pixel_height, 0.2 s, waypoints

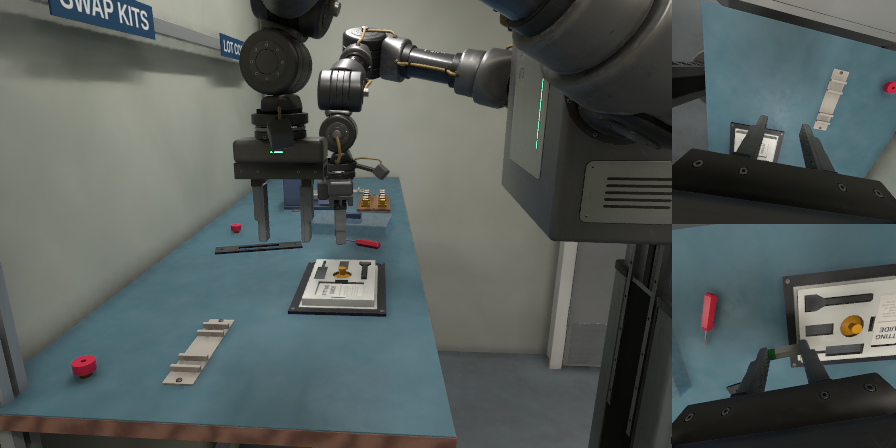R 5 279 917, 0 100 1, 4 1 -100, 41. L -69 171 580, 0 100 0, -99 0 11, 45. Base. Camera 344, 0 27 96, 100 2 0

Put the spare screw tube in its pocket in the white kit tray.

R342243058499512500497 L284230173 B500500500
